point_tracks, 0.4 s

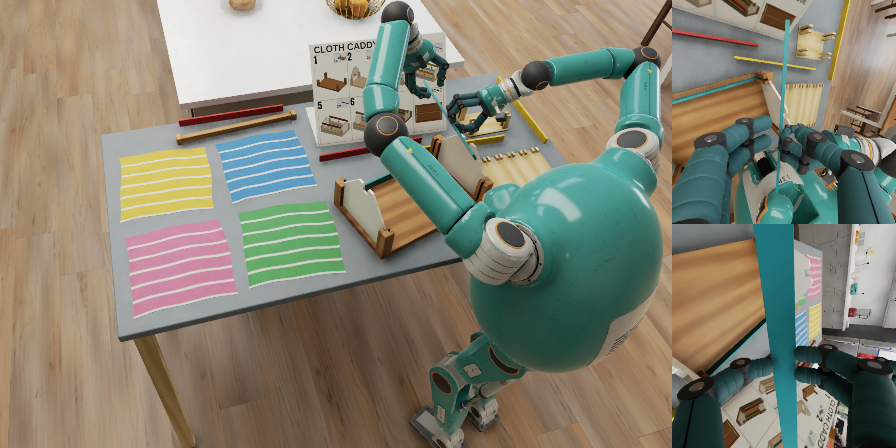R 301 -262 1517, -83 45 32, -52 -47 -71, 19, tips 0 -18 130, 12 18 131, -12 18 130. L 246 -351 1483, 46 48 74, 84 -51 -19, 24, tips 0 20 145, 12 -21 146, -12 -21 146. Base. Camera 2090, 5 -64 -77
0: (492.8, 98.5, 1.479)
1: (453.3, 126.7, 1.531)
2: (447.6, 118.0, 1.503)
3: (0.000, -0.018, 0.130)
4: (0.012, 0.018, 0.131)
5: (-0.012, 0.018, 0.130)
10: (414.6, 52.3, 1.394)
11: (439.1, 80.5, 1.479)
12: (423.9, 90.1, 1.487)
13: (0.000, 0.020, 0.145)
14: (0.012, -0.021, 0.146)
15: (-0.012, -0.021, 0.146)
base: (0.000, 0.000, 0.000)

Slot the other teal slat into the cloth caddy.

0: (492.8, 98.5, 1.479)
1: (452.2, 125.0, 1.526)
2: (448.7, 119.6, 1.509)
3: (0.000, -0.009, 0.124)
4: (0.012, 0.012, 0.129)
5: (-0.012, 0.011, 0.127)
10: (418.5, 65.4, 1.418)
11: (443.4, 92.2, 1.501)
12: (428.6, 101.5, 1.511)
13: (0.000, 0.021, 0.145)
14: (0.012, -0.020, 0.147)
15: (-0.012, -0.020, 0.147)
